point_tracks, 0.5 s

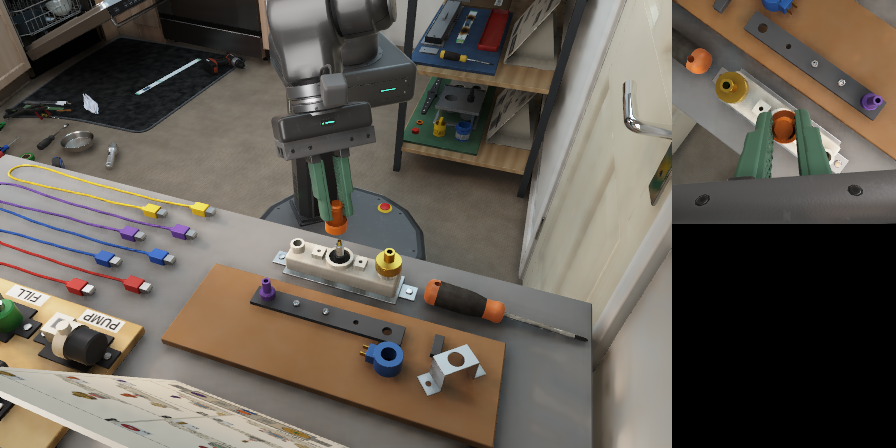R 0 -20 619, 15 94 30, -94 23 -27, 16. Camera 527, 0 -74 -67
0: (319.1, 108.8, 0.584)
1: (348.4, 203.6, 0.624)
2: (321.0, 210.2, 0.614)

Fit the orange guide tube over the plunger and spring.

0: (322.7, 137.3, 0.611)
1: (349.7, 226.3, 0.651)
2: (327.2, 232.4, 0.643)
